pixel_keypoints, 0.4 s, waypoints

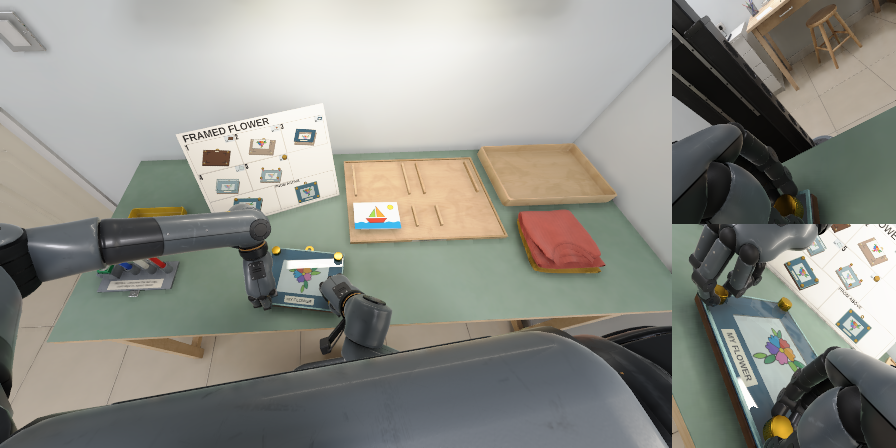R -6 204 662, 0 54 84, -49 -73 47, 15, tips 18 32 123, 25 64 124, 6 62 123, -14 43 56. L -193 187 673, -1 55 83, -28 -80 53, 15, tips 17 -30 123, 25 -61 124, 6 -62 124, -14 -43 56. Base. Head -9 57. Camera 1470, 0 -54 -84

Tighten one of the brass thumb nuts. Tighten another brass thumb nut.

R495593497498621503494611493t500502500i500499500m500499500r500500500 L415578498426597494428609505t500499500i500501500m500501500r500501500
